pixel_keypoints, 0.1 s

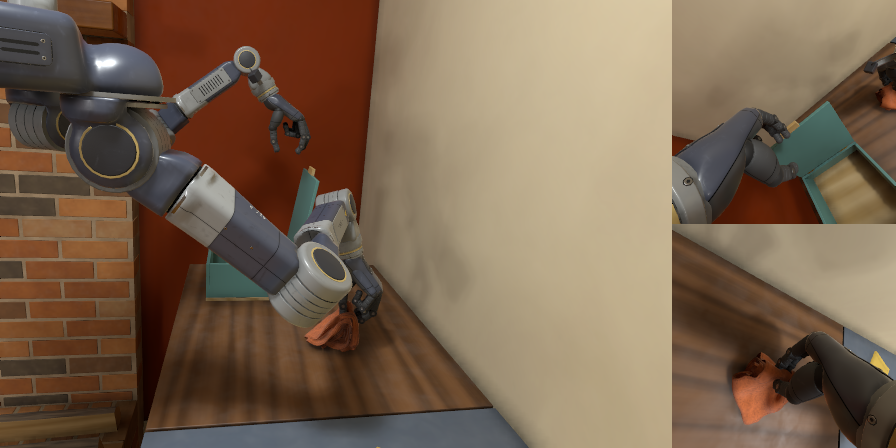R 32 193 992, -36 90 23, 93 37 2, 8, tips 14 31 124, 24 53 126, 7 55 124, -10 42 58, -22 41 52. L -127 -199 1227, -8 97 24, -99 -5 -12, 40, tips 15 -19 124, 23 -74 125, 6 -74 125, -10 -40 67, -21 -39 60. Base. Camera 1270, 8 -97 -24

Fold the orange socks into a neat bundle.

R552578502523645503531652503t501507498i499495498m500498499r500500500l500500500 L454315500t500500500i500500500m500500500l500500500 B500500500
